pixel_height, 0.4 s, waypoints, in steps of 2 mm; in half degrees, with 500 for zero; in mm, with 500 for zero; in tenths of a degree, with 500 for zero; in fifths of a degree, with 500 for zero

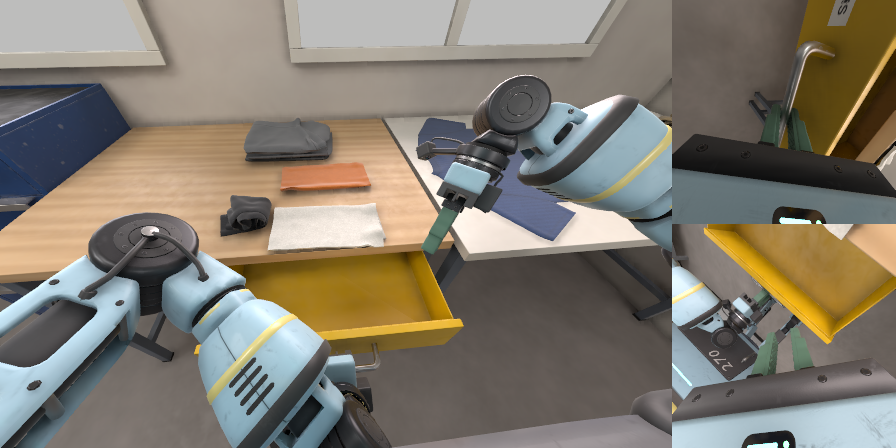R 157 284 232, -37 82 -44, 52 57 63, 20. L 1 497 99, -6 84 54, -8 -54 84, 12. Base. Head -6 46. Camera 1210, 0 72 70, 100 0 0

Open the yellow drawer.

R431242463 L336376355497501501497 B501500500 E500499
